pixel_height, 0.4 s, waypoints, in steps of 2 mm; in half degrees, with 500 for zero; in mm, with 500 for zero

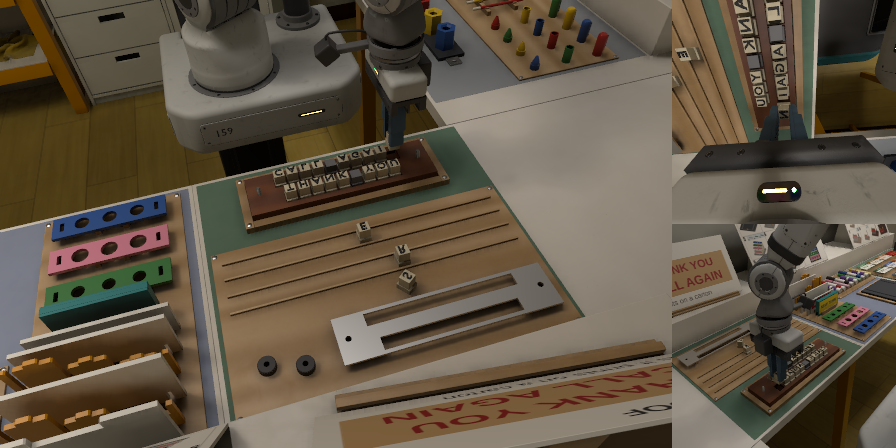R 52 487 592, 0 100 0, -26 0 97, 14. Camera 1349, -5 75 66, 100 6 0

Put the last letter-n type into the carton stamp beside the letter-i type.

R392133430500500500486
